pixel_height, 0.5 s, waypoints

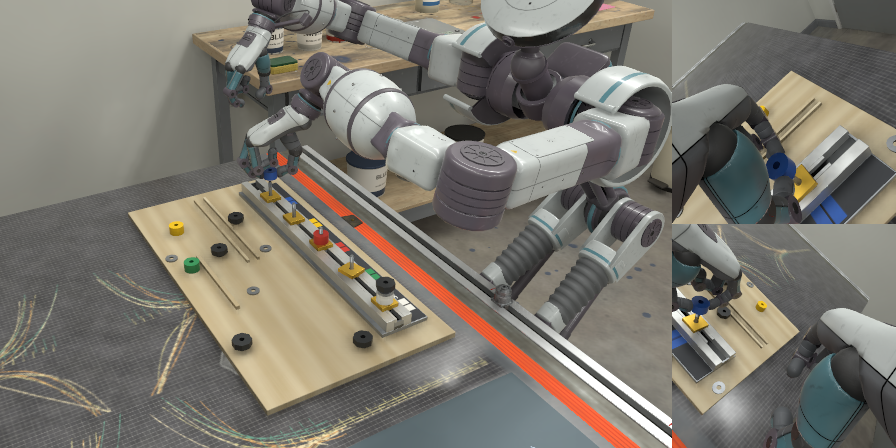R -195 627 1583, 0 100 0, -63 0 -78, 24, tips 24 27 133, 25 89 135, 9 54 93. L -135 715 1376, -2 100 -1, 96 2 27, 11, tips 24 -35 133, 26 -78 135, 9 -55 79. Base. Camera 806, 0 52 86, 100 -1 0

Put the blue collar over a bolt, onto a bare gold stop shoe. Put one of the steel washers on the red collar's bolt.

R248102178500500500501t500500500i500501499m500500500 L270190061500500501489t501498498i501505498m500500500 B500500500
